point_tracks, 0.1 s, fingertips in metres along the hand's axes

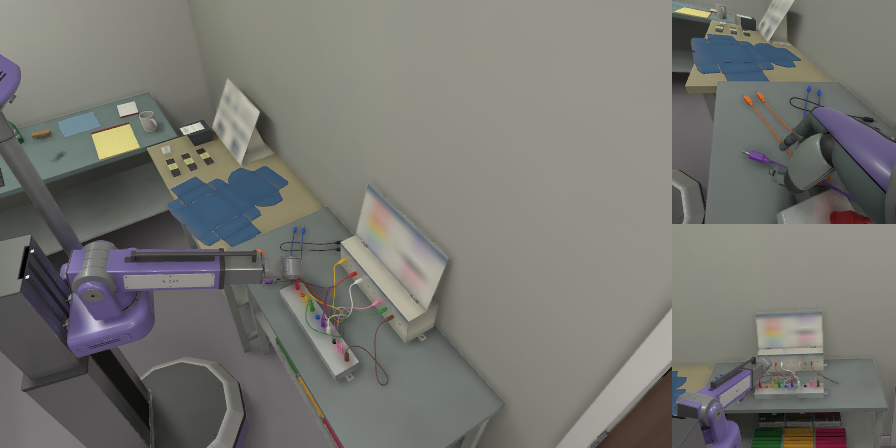R -223 198 1725, -38 66 65, 12 -66 74, 8, tips 15 28 122, 15 66 123, 6 37 87, -8 31 79, -18 32 70. Base. Camera 1392, -3 -71 -70
0: (286.0, 255.9, 1.648)
1: (275.2, 278.1, 1.715)
2: (276.9, 272.6, 1.736)
3 thumb: (0.015, 0.028, 0.122)
4 index: (0.015, 0.066, 0.123)
5 middle: (0.006, 0.037, 0.087)
6 ring: (-0.008, 0.031, 0.079)
7 little: (-0.018, 0.032, 0.070)
base: (0.000, 0.000, 0.000)

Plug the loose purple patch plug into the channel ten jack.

0: (285.5, 256.9, 1.651)
1: (274.7, 279.0, 1.718)
2: (276.3, 273.4, 1.739)
6 ring: (-0.008, 0.031, 0.077)
7 little: (-0.017, 0.032, 0.071)
